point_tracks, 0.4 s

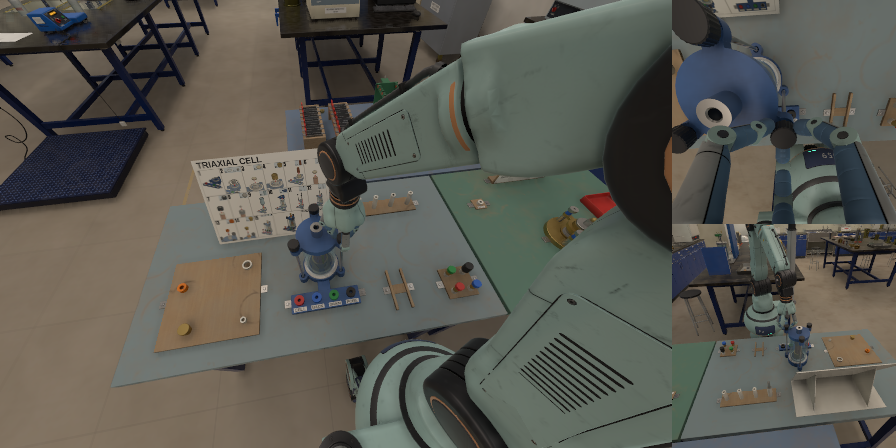R 17 34 573, 0 57 82, 92 33 -23, 25, tips 0 -21 146, 17 11 146, -19 9 147. Base. Camera 718, 0 -57 -82
0: (342.9, 206.9, 0.475)
1: (333.4, 233.2, 0.579)
2: (349.8, 239.3, 0.568)
3: (0.000, -0.021, 0.146)
4: (0.017, 0.011, 0.146)
5: (-0.019, 0.009, 0.147)
base: (0.000, 0.000, 0.000)

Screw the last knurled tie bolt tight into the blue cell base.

0: (342.8, 206.2, 0.474)
1: (332.4, 239.4, 0.566)
2: (350.2, 232.3, 0.578)
3: (0.000, -0.022, 0.146)
4: (0.020, 0.012, 0.146)
5: (-0.020, 0.012, 0.146)
